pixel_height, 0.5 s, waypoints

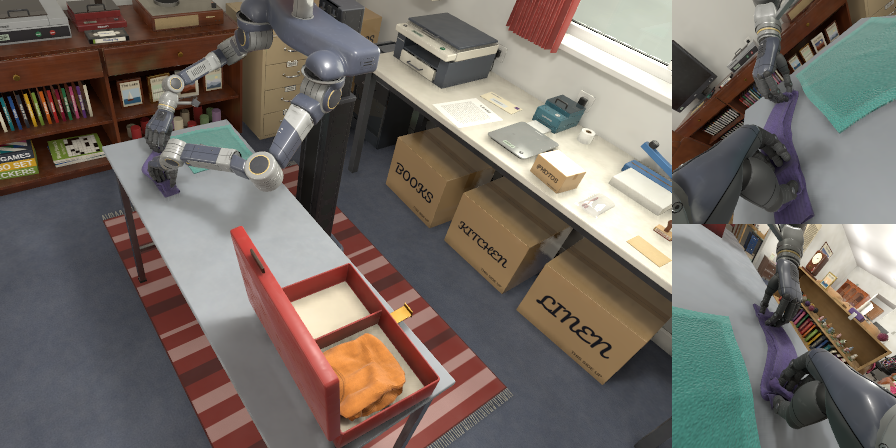R -498 1104 1497, -3 98 -18, -19 -18 -96, 13, tips 16 37 123, 21 64 125, 4 66 125, -12 63 121, -28 65 109. L -433 1101 1312, -4 100 4, 63 6 -78, 29, tips 16 -25 124, 21 -68 125, 4 -68 125, -13 -63 122, -28 -65 109. Base. Camera 1120, 9 68 73, 99 -13 0

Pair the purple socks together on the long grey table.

R162149014498499501493t499501502i500493500m500492501r500492500l500490500 L168179019500500500501i500500500r500500500l500500500 B500500500
